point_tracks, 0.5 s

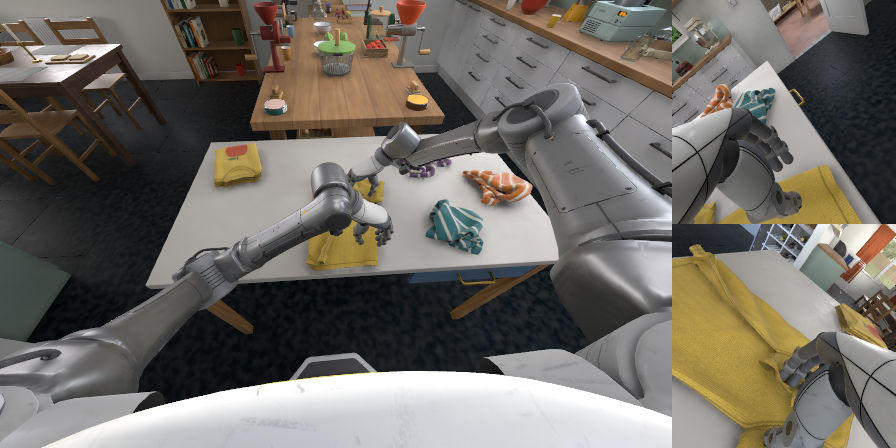R 88 -106 809, 0 60 80, -100 7 -6, 59, tips 12 14 134, 25 89 136, 6 89 135, -11 89 132. L 97 47 630, 0 60 80, -100 7 -5, 34, tips 14 -26 134, 25 -76 135, 6 -76 136, -11 -76 131. Base. Camera 1411, 0 -60 -80
0: (362.6, 167.1, 0.713)
1: (370.1, 193.0, 0.811)
2: (348.4, 194.4, 0.807)
3: (0.012, 0.014, 0.134)
4: (0.025, 0.089, 0.136)
5: (0.006, 0.089, 0.135)
6: (-0.011, 0.089, 0.132)
10: (375.5, 212.7, 0.534)
11: (359.9, 240.4, 0.629)
12: (378.7, 239.1, 0.632)
13: (0.014, -0.026, 0.134)
14: (0.025, -0.076, 0.135)
15: (0.006, -0.076, 0.136)
16: (-0.011, -0.076, 0.131)
base: (0.000, 0.000, 0.000)

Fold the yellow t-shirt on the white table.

0: (378.6, 152.0, 0.705)
1: (381.3, 179.4, 0.805)
2: (365.5, 181.9, 0.797)
3: (0.014, 0.024, 0.134)
4: (0.025, 0.078, 0.136)
5: (0.006, 0.078, 0.135)
6: (-0.011, 0.078, 0.132)
10: (375.6, 212.7, 0.534)
11: (359.9, 240.4, 0.629)
12: (378.8, 239.1, 0.631)
13: (0.015, -0.026, 0.135)
